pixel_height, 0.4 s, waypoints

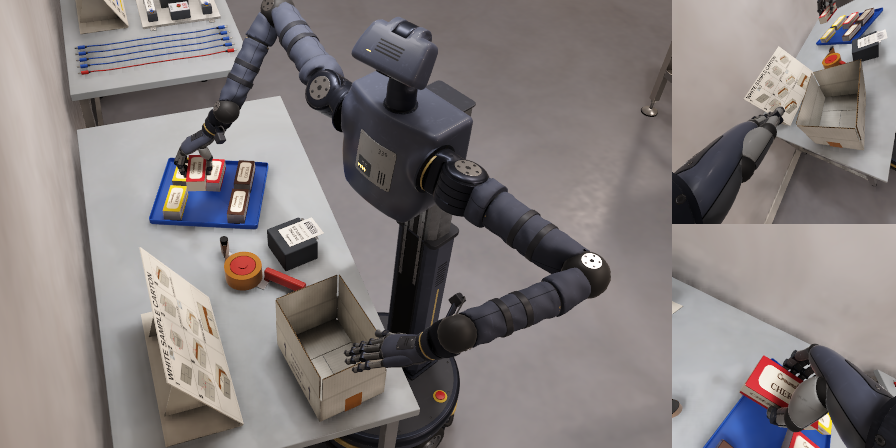R -383 1445 1631, 1 100 -10, -99 0 -10, 49, tips 15 14 124, 21 78 125, 4 78 125, -13 77 121, -27 76 109. L 155 1307 864, 0 100 0, 94 0 -34, 29, tips 55 -104 74, 27 -141 100, 4 -153 102, -17 -144 98, -40 -122 85. Base. Camera 1648, 1 71 70, 100 -2 0

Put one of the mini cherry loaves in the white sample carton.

R187189260500463499485t499515498i500492499m500495499r500498500l500499500 L396368341500500500501t501499500i500498497m500500500r500500500l500500500 B500500500
